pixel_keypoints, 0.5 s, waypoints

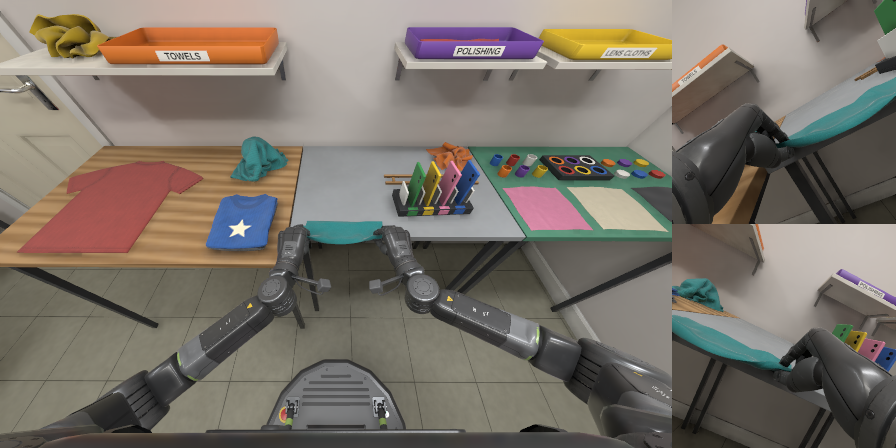R 124 37 681, -28 -10 96, 0 -99 -10, 0, tips 16 38 125, 17 53 126, 6 44 66, -9 40 59, -21 40 53. L -88 37 681, 14 -11 98, 0 99 11, 0, tips 15 -38 125, 17 -52 126, 7 -44 72, -10 -40 64, -21 -39 58. Base. Head 0 47. Camera 564, 0 -63 -78

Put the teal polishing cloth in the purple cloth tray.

R562517481540514485540505485t500515495i502485494m500501496r499501497l500501499 L456517481470516485470503485t501484494i502515494m500500494r500500495l500500495 B500500500
